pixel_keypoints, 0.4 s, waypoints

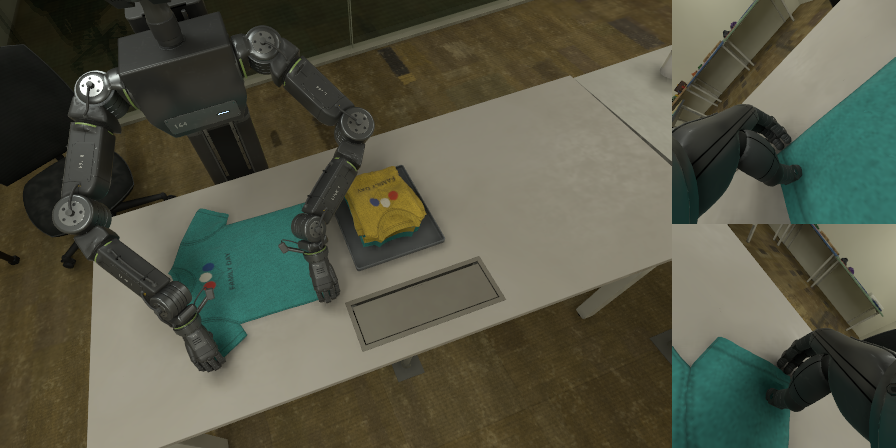R -303 332 999, 9 55 83, 52 69 -51, 29, tips 12 18 104, 18 60 105, 4 59 105, -10 60 102, -23 62 92. L -38 185 1064, 9 54 83, -27 -79 55, 29, tips 12 -18 105, 18 -60 105, 4 -59 105, -11 -59 102, -23 -64 92. Base. Camera 997, -10 -54 -83

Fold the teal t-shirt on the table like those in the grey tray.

R363667507378679503383698509t500505500i500493500m500492500r500492500l500492500 L479566507484588502486604510t500492500i500509500m500508500r500508500l500505500 B500500500
